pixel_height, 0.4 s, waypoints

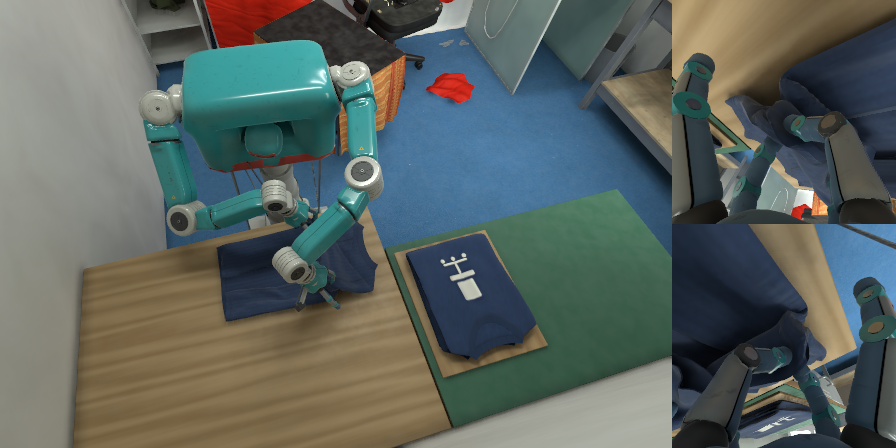R -86 1058 618, 39 91 12, 81 -40 43, 0, tips 0 0 119, 75 0 122, 0 14 119, -75 0 122. L -26 1055 408, 41 91 11, -81 42 -40, 2, tips 0 9 121, 75 0 122, 0 -7 119, -75 0 122. Base. Camera 1132, 0 86 50, 100 0 0

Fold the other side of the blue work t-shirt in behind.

R302227056499500501499t500522479i500500500m500467473r500500500 L319288058499500501498t500475479i500500500m500532469r501500500 B500500500
